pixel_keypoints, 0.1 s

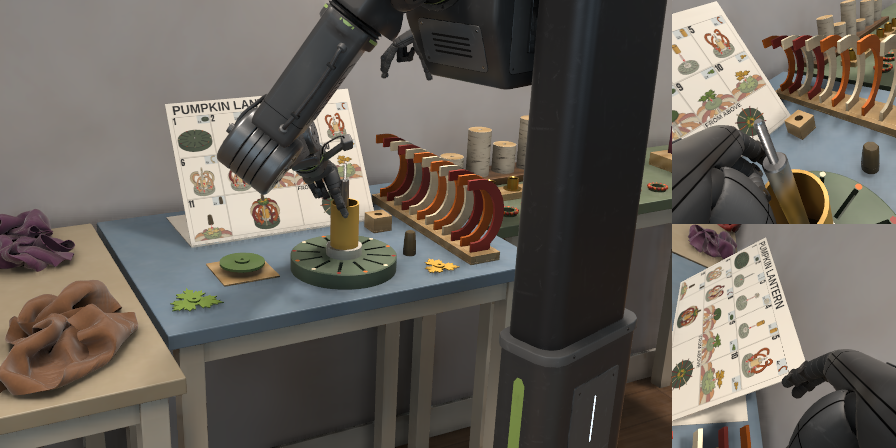R 153 -324 1913, -1 94 35, -97 -10 23, 81, tips 13 -10 104, 20 88 105, 5 87 105, -8 34 55, -18 33 50. L 14 -36 1661, 42 85 31, 1 34 -94, 45, tips 13 0 104, 13 -79 105, 6 -37 62, -8 -34 55, -18 -32 50. Base. Camera 1472, 1 -94 -35

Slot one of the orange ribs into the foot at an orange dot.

R571193500592279500547275500t499503501i500495501m500497500r500500499l500500500 L479386500506479498505460501t500500500i500500500m500500500r500500500l500500499 B500500500
